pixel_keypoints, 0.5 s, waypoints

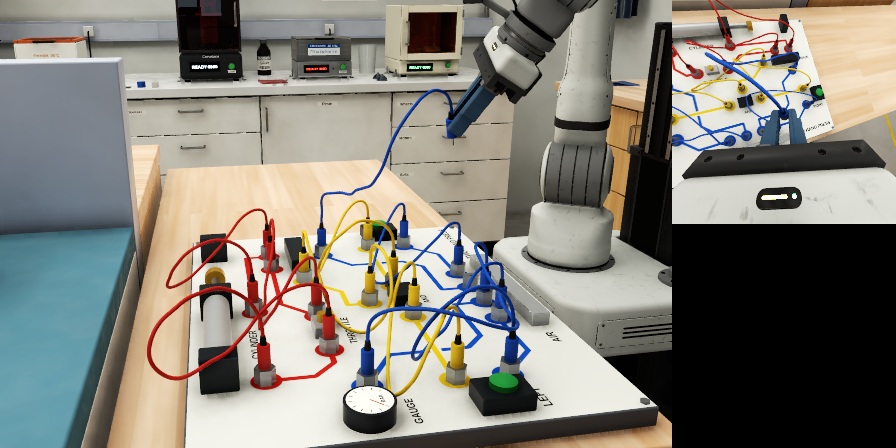R 162 -135 898, -52 70 49, 3 -56 83, 12. Base. Camera 402, 0 -95 -31

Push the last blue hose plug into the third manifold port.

R710410527643507524645500514 B500500500
